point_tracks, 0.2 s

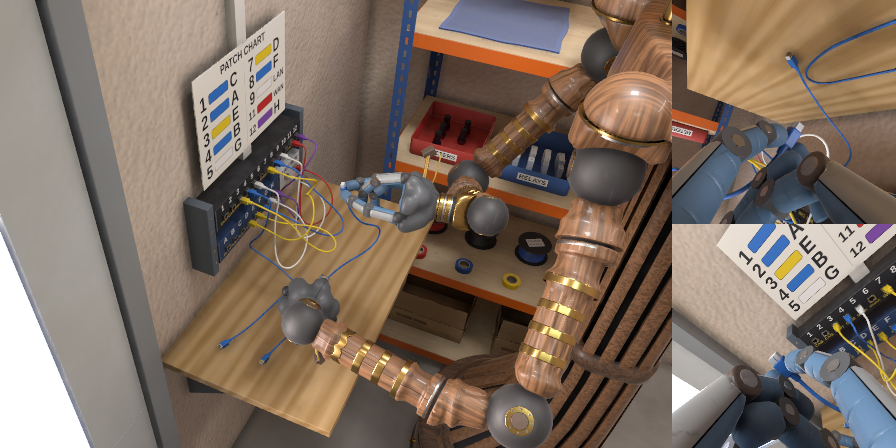R 33 -68 1289, -96 -18 19, -2 76 65, 0, tips 0 21 146, 14 1 181, 0 -24 105, -14 1 181. L -55 170 1446, 3 -6 100, -53 84 6, 0, tips 0 -34 117, 13 4 181, -1 7 149, -13 4 181. Base. Camera 1254, 5 -75 -66
0: (407.2, 200.4, 1.266)
1: (350.7, 186.5, 1.283)
2: (350.4, 194.1, 1.296)
3: (0.000, 0.021, 0.146)
4: (0.014, 0.001, 0.181)
5: (0.000, -0.024, 0.105)
6: (-0.014, 0.001, 0.181)
10: (308.1, 305.3, 1.326)
11: (309.3, 298.9, 1.447)
12: (313.9, 291.8, 1.445)
13: (0.000, -0.034, 0.117)
14: (0.013, 0.004, 0.181)
15: (-0.001, 0.007, 0.149)
16: (-0.013, 0.004, 0.181)
base: (0.000, 0.000, 0.000)

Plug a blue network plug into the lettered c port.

0: (407.2, 200.5, 1.266)
1: (350.7, 186.6, 1.283)
2: (350.4, 194.1, 1.296)
3: (0.000, 0.026, 0.141)
4: (0.003, 0.000, 0.175)
5: (0.000, -0.026, 0.111)
6: (0.000, 0.001, 0.174)
10: (305.4, 300.9, 1.319)
11: (303.2, 292.2, 1.439)
12: (308.5, 285.6, 1.438)
13: (0.000, -0.035, 0.122)
14: (0.003, 0.004, 0.176)
15: (0.000, 0.017, 0.140)
16: (-0.004, 0.003, 0.176)
